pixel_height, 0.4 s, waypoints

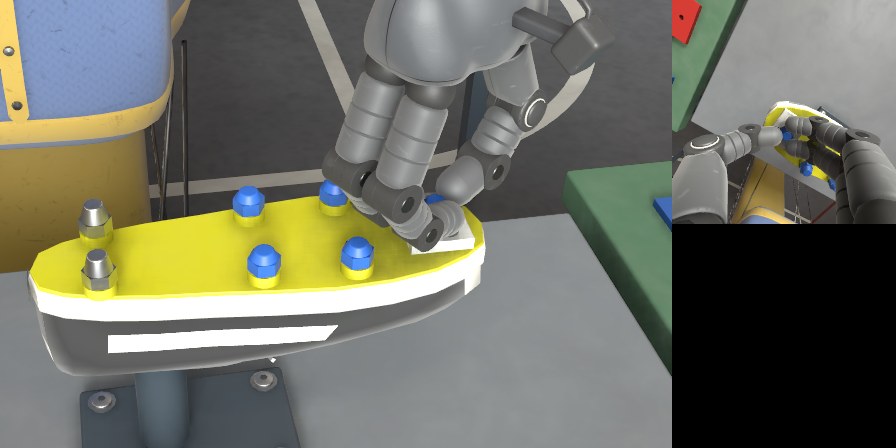R 77 394 523, 0 100 0, -73 0 -69, 2, tips 0 -14 158, 15 10 160, -15 12 161. Camera 568, 2 61 79, 100 -4 0

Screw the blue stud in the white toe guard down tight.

R438211174500598501498t500504498i500497498m500495498
